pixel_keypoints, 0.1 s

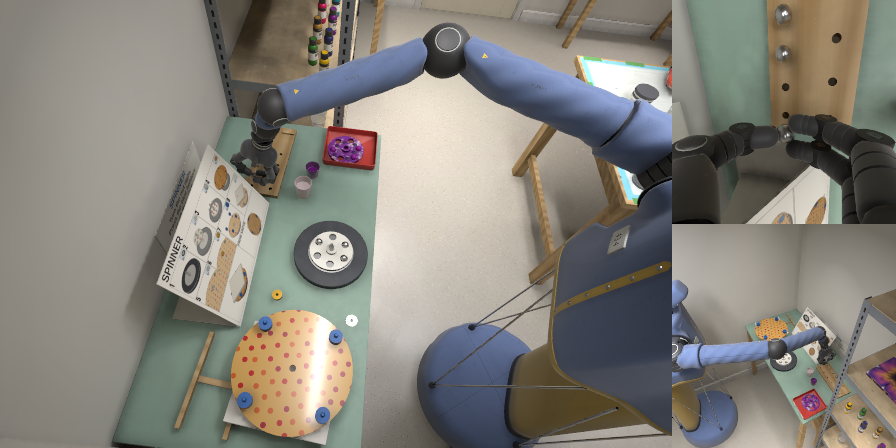R -271 -156 1294, -31 42 85, 92 35 16, 8, tips 0 -17 158, 15 14 161, -15 13 160. Base. Camera 1114, 6 -52 -85

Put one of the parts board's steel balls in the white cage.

R425398493418427494423431493t500507497i500490495m500494497 B500500500
